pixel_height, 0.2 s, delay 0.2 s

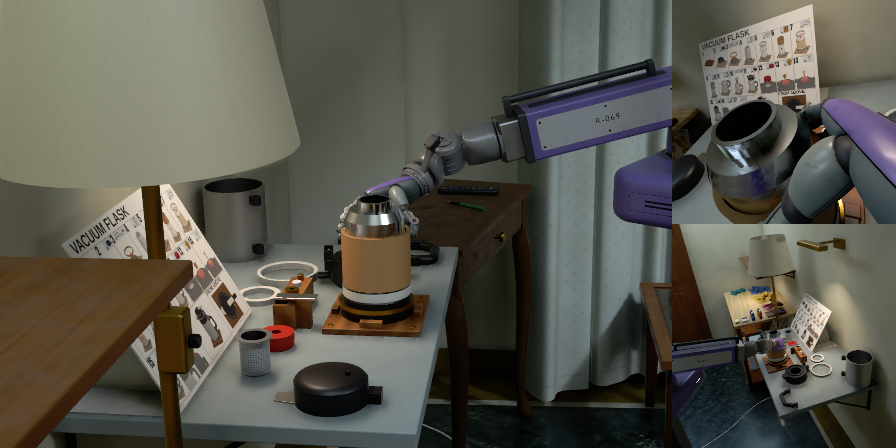R 50 539 1766, -13 57 -81, -98 2 18, 93, tips 16 -16 119, 21 112 114, 4 111 120, -13 107 118, -28 103 98. Base. Camera 694, -1 28 96, 100 4 0

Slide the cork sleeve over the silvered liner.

R375233152500500500499t500500500i500501500m500501500r500501500l500501500 B500500500
